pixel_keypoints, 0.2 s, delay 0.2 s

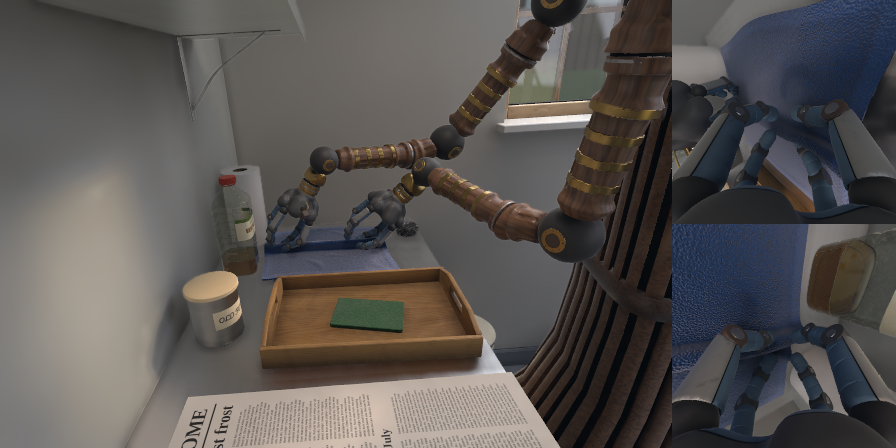R -173 56 1141, -49 83 25, -72 -55 43, 34, tips 0 -25 179, 28 0 179, 0 28 179, -29 1 178. L 59 39 1141, -68 65 35, 59 19 79, 38, tips 0 27 179, 24 0 179, 0 -31 179, -27 0 179. Camera 504, -6 -92 -38

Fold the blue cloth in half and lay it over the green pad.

R462477501448533504440522498t500509500i491500500m500492500r507499500 L548480501523521496516517507t500492501i491500500m500510500r509500500
